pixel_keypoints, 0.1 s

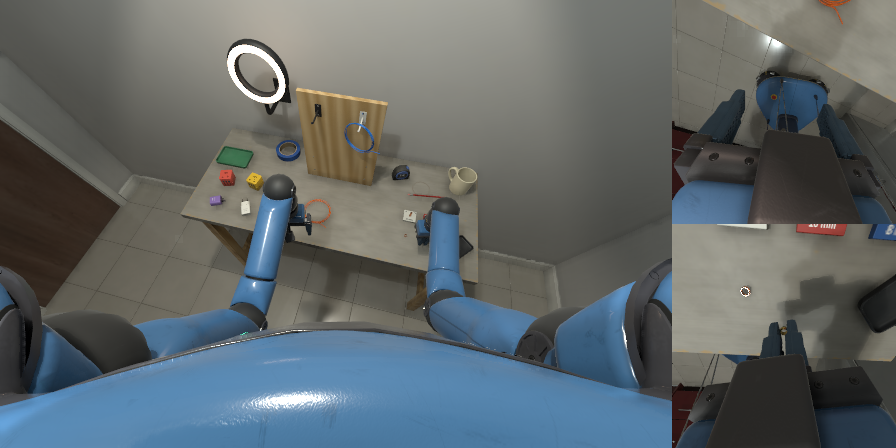R 320 62 966, 0 47 88, 100 -1 1, 9. L -137 20 836, 0 47 88, 100 -1 0, 94. Base. Camera 938, 0 -47 -88

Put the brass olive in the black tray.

R611502498596525499601525498 L450479500 B500500500
